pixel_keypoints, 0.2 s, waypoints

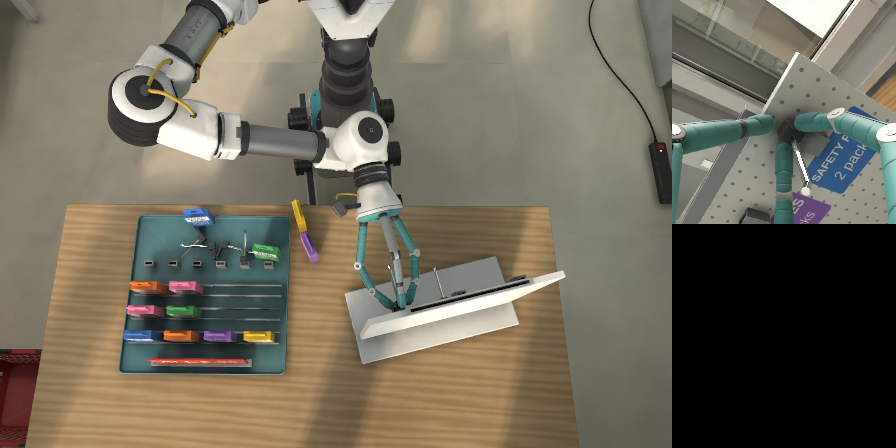R 108 129 848, 22 97 -12, -5 13 99, 20, tips 0 -16 199, 15 9 199, -14 8 199. Base. Camera 1139, 0 -30 -95

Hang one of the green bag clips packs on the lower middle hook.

R545506498564609495559608501t500496500i502501500m496502500 B500500500
